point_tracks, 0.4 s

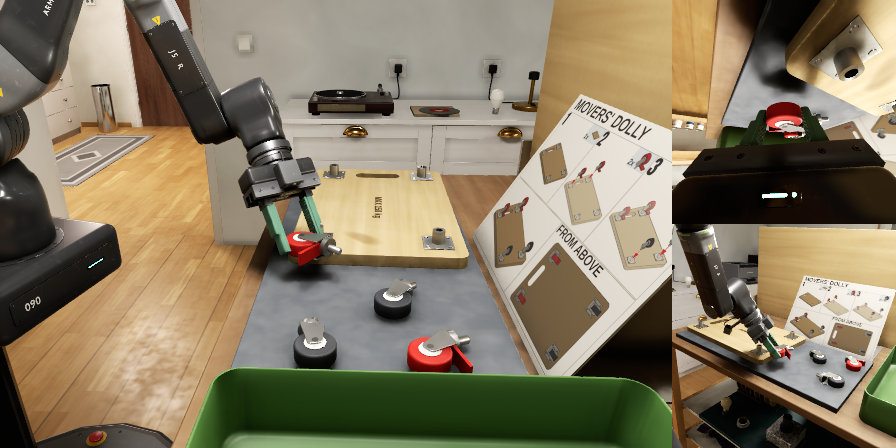R -52 25 749, 35 93 -15, 82 -23 52, 49. Camera 400, 0 -92 -40
0: (273.5, 166.8, 0.767)
1: (279.7, 245.9, 0.731)
2: (319.3, 234.6, 0.767)

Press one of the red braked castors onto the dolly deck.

0: (294.2, 131.9, 0.822)
1: (291.9, 205.2, 0.797)
2: (324.1, 201.0, 0.819)
